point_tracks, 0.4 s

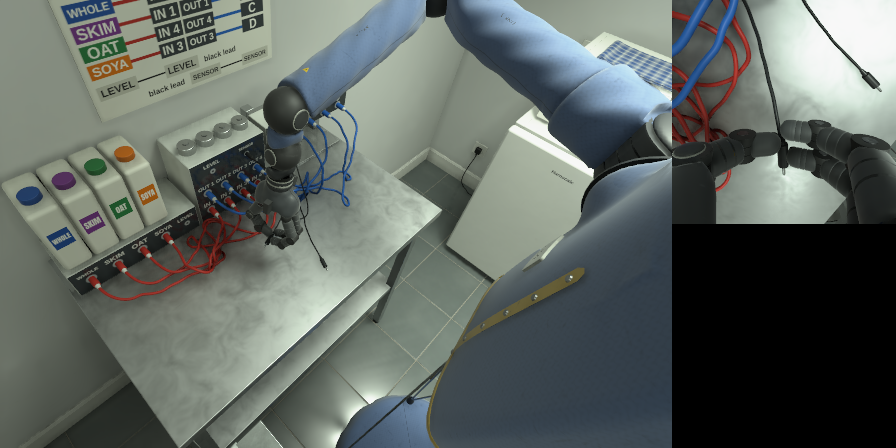R -162 34 988, -20 70 69, 88 44 -20, 2, tips 0 -15 158, 15 6 159, -15 14 160. Base. Camera 898, 10 -63 -77
0: (275.9, 201.8, 0.905)
1: (268.1, 234.4, 0.990)
2: (275.3, 238.2, 0.985)
3: (0.000, -0.015, 0.158)
4: (0.015, 0.006, 0.159)
5: (-0.015, 0.014, 0.160)
base: (0.000, 0.000, 0.000)

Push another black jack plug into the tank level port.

0: (257.2, 197.2, 0.884)
1: (249.3, 226.7, 0.975)
2: (252.1, 232.7, 0.966)
3: (0.000, -0.011, 0.156)
4: (0.015, 0.002, 0.157)
5: (-0.015, 0.009, 0.158)
